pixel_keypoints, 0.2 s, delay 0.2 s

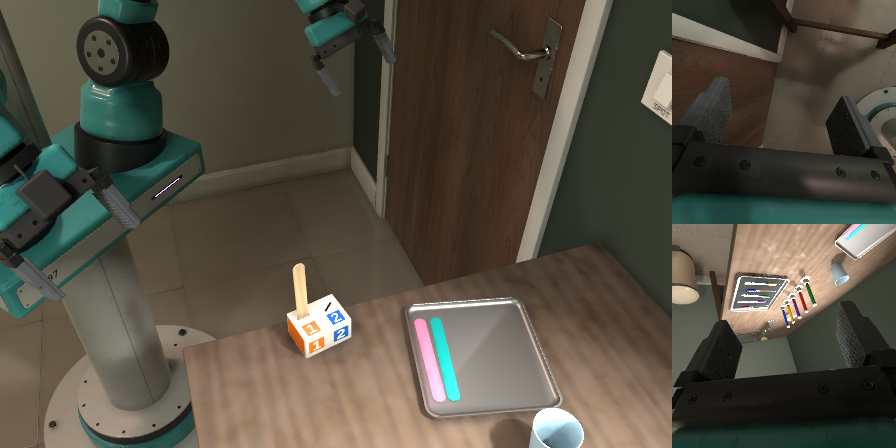R -253 29 632, 54 74 40, 57 -68 46, 94. L 41 -248 1008, 48 81 32, -86 51 0, 94. Camera 773, -1 -74 -67

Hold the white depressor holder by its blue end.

R164405500214577566295500435 L491233514496358492558306475
